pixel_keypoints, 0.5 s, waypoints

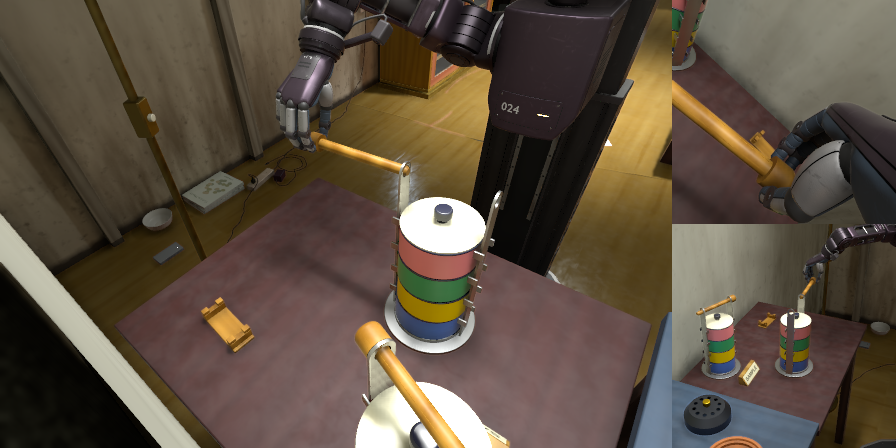R -30 -127 578, 9 75 66, -59 57 -57, 20, tips 13 23 104, 18 56 105, 4 55 106, -10 50 102, -23 52 92. Base. Camera 564, -7 -74 -67

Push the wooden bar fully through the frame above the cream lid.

R479244521485369492474377501t501516495i499491498m500492497r500500500l500500500 B500500500
